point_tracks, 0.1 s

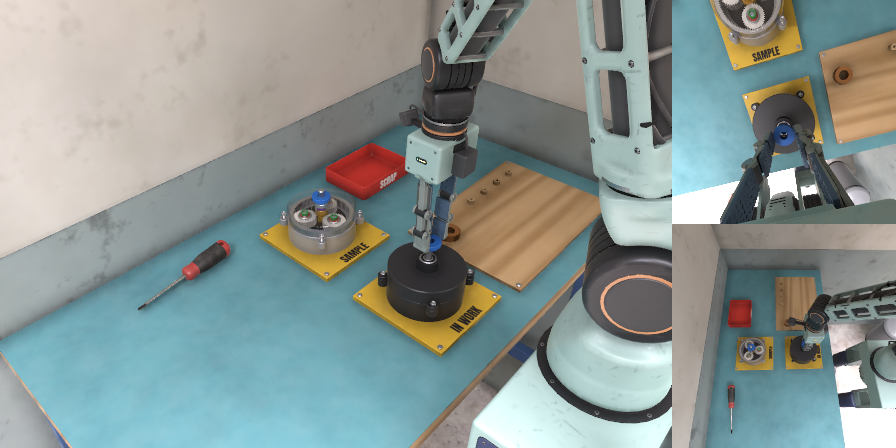R 152 12 939, 0 80 60, 70 -43 57, 34. Base. Camera 1583, -1 -80 -60
0: (438.5, 166.4, 0.866)
1: (420.1, 238.5, 0.923)
2: (440.8, 223.4, 0.954)
base: (0.000, 0.000, 0.000)

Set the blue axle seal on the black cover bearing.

0: (438.0, 169.9, 0.870)
1: (426.4, 236.6, 0.937)
2: (434.0, 231.0, 0.948)
